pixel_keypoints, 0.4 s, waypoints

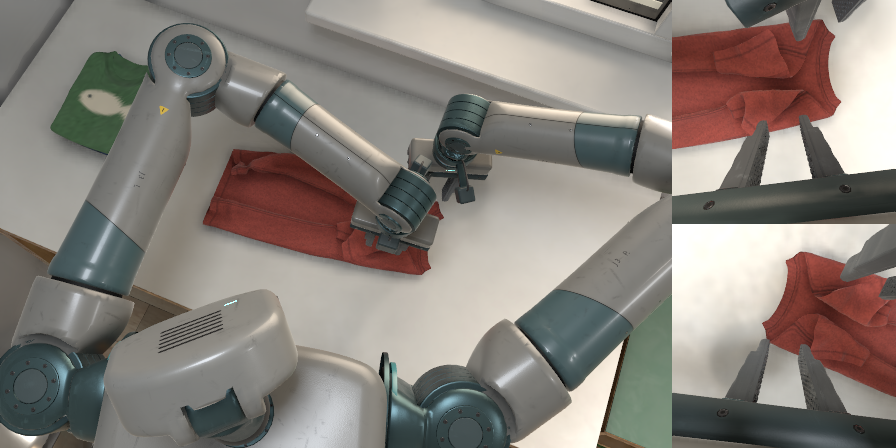R 176 -58 1165, -5 33 94, -100 -6 -3, 39. L 87 33 1131, -3 25 97, 95 30 -5, 41. Base. Camera 1163, 0 -35 -94

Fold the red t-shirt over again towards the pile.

R610421539609467534580453537 L592526533594562528564549527 B500500500
